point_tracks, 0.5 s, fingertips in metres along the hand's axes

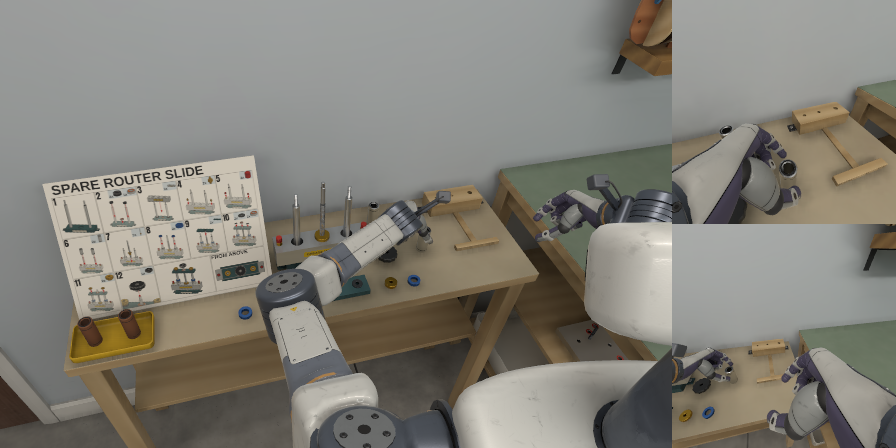R 415 4 972, -58 48 66, 24 -67 70, 28, tips 15 17 124, 15 76 125, 6 43 74, -10 40 66, -21 39 59. L 216 17 1177, 52 50 69, 26 68 -69, 28, tips 15 -17 124, 15 -76 126, 6 -44 74, -10 -40 66, -21 -39 59. Base. Camera 890, 4 -72 -70
0: (594.7, 194.0, 0.893)
1: (540.2, 233.2, 0.955)
2: (538.7, 217.2, 0.989)
3 thumb: (0.015, 0.017, 0.124)
4 index: (0.015, 0.076, 0.125)
5 middle: (0.006, 0.043, 0.074)
6 ring: (-0.010, 0.040, 0.066)
7 little: (-0.021, 0.039, 0.059)
10: (402.5, 203.9, 1.094)
11: (426.7, 236.7, 1.161)
12: (419.3, 223.3, 1.194)
13 thumb: (0.015, -0.017, 0.124)
14 index: (0.015, -0.076, 0.126)
15 middle: (0.006, -0.044, 0.074)
16 ring: (-0.010, -0.040, 0.066)
17 little: (-0.021, -0.039, 0.059)
base: (0.000, 0.000, 0.000)

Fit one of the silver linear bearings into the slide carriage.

0: (594.8, 194.1, 0.893)
1: (540.3, 233.2, 0.955)
2: (538.8, 217.2, 0.989)
10: (402.5, 203.8, 1.094)
11: (424.5, 232.6, 1.170)
12: (421.4, 227.0, 1.184)
13 thumb: (0.015, -0.029, 0.124)
14 index: (0.015, -0.064, 0.125)
